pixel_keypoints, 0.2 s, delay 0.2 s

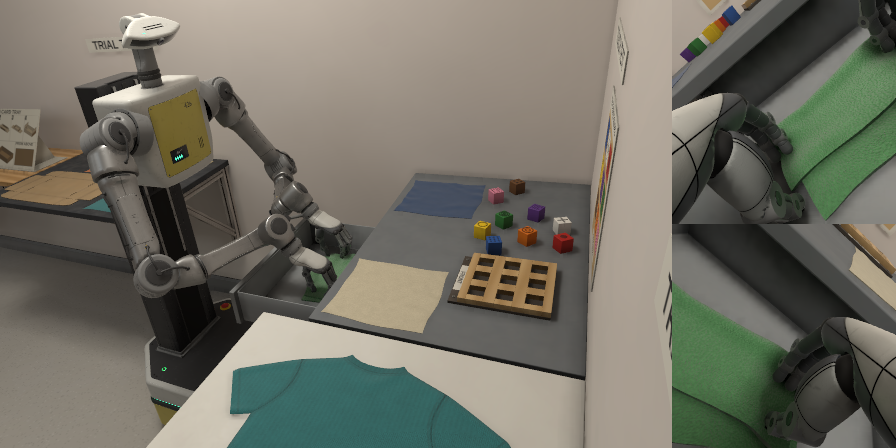R -43 192 1478, 12 88 46, 94 5 -34, 32, tips 15 26 134, 25 75 136, 7 75 136, -11 75 131. L -4 96 1655, 22 88 41, -87 -2 50, 44, tips 14 -21 134, 25 -81 135, 6 -81 135, -11 -81 132. Base. Camera 1528, -11 -88 -47

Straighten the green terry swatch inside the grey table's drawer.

R479543500476593501494597499t500500500i499500500m500500500r500500500 L491495497493542496506543499t501494500i500506500m500508500r500510500 B500500500
